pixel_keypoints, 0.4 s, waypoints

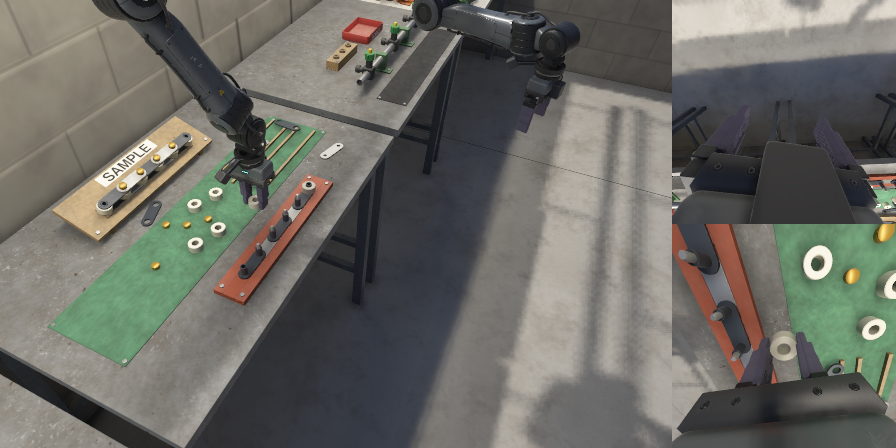R -200 -59 1199, -2 71 71, -90 -31 29, 34. L 509 -275 1254, -2 71 71, -65 53 -54, 94. Base. Camera 1726, 2 -71 -71

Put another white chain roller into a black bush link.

R442406476450466482442462474 L708278500 B500500500
